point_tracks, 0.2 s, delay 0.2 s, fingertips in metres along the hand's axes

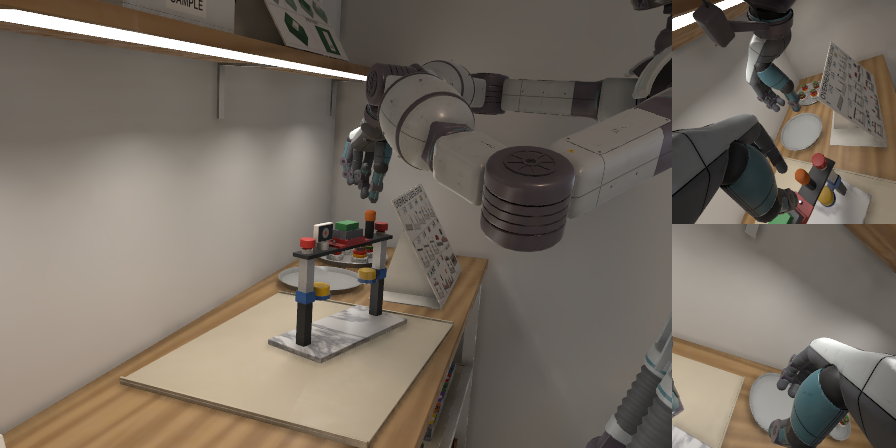R 70 -110 1547, -5 98 19, -80 -16 58, 44, tips 21 26 153, 34 90 154, 9 90 155. L 71 -70 1372, -6 98 19, 36 20 -91, 15, tips 22 -34 154, 23 -83 155, 9 -54 93. Base. Camera 1327, 5 -98 -19
0: (366.8, 127.8, 1.524)
1: (374.7, 179.2, 1.529)
2: (352.9, 176.2, 1.566)
3 thumb: (0.021, 0.026, 0.153)
4 index: (0.034, 0.090, 0.154)
5 middle: (0.009, 0.090, 0.155)
10: (372.0, 134.5, 1.350)
11: (371.1, 191.8, 1.357)
12: (364.5, 189.4, 1.388)
13 thumb: (0.022, -0.034, 0.154)
14 index: (0.023, -0.083, 0.155)
15 middle: (0.009, -0.054, 0.093)
base: (0.000, 0.000, 0.000)

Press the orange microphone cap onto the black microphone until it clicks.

0: (367.0, 127.9, 1.524)
1: (375.1, 179.4, 1.528)
2: (352.9, 176.3, 1.566)
3 thumb: (0.021, 0.025, 0.153)
5 middle: (0.009, 0.091, 0.155)
10: (367.3, 121.8, 1.301)
11: (367.8, 181.8, 1.302)
12: (358.6, 178.7, 1.345)
13 thumb: (0.022, -0.025, 0.154)
14 index: (0.023, -0.090, 0.155)
